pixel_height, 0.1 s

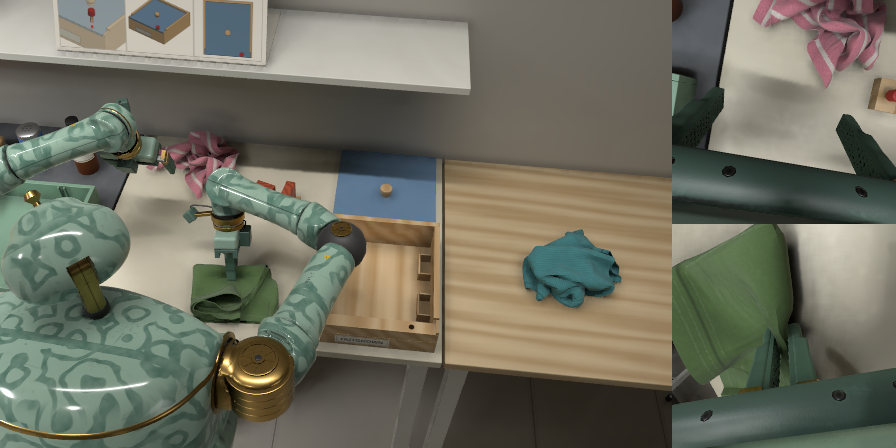R -208 1194 862, 0 94 -34, 2 34 94, 10. L -402 1050 1044, 4 91 42, 99 0 -11, 110. Base. Camera 1213, 1 77 64, 100 -2 0

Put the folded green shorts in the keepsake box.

R231270025499501500495 L144165162
